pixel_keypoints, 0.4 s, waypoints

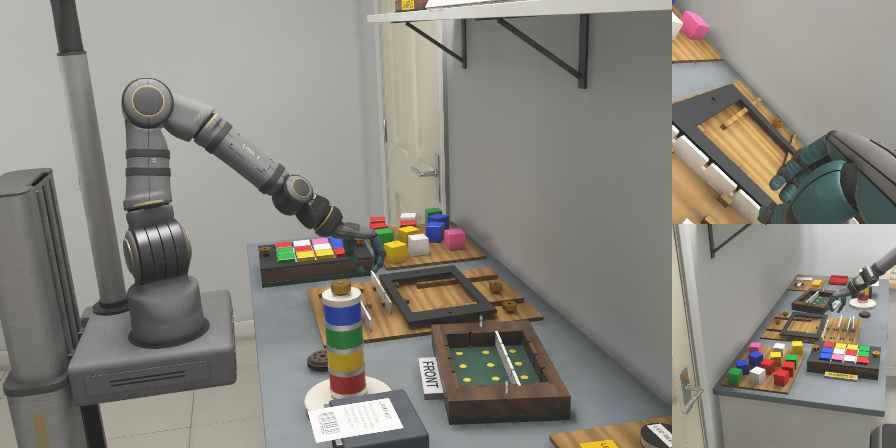R 64 87 1397, 25 93 29, 96 -26 2, 13, tips 13 27 105, 17 53 105, 3 52 105. Base. Camera 1493, -7 -96 -28

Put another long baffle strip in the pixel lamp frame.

R524481561530562560547554561t500500500i500500500m500500500 B500500500
